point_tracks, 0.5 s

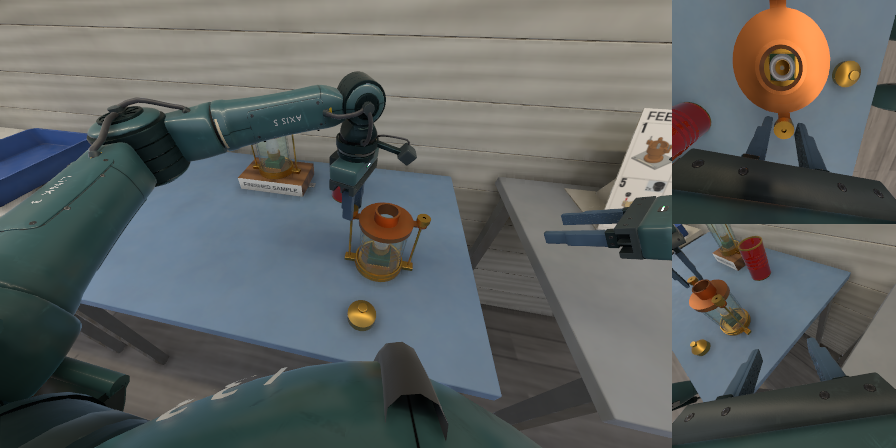R 392 6 418, -46 4 89, 80 -42 43, 63. L 34 -33 501, -1 72 69, -46 61 -64, 32. Base. Head 13 44. Camera 489, 0 -72 -70
0: (682.9, 224.2, 0.312)
1: (552.4, 237.5, 0.401)
2: (571.5, 216.9, 0.436)
10: (355.1, 153.5, 0.418)
11: (345.8, 214.4, 0.484)
12: (356.4, 199.9, 0.518)
base: (0.000, 0.000, 0.000)
head: (0.223, 0.769)

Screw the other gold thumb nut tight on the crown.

0: (682.8, 224.3, 0.312)
1: (552.4, 237.6, 0.401)
2: (571.5, 216.9, 0.436)
10: (355.0, 153.4, 0.418)
11: (359.5, 213.7, 0.486)
12: (343.8, 200.4, 0.516)
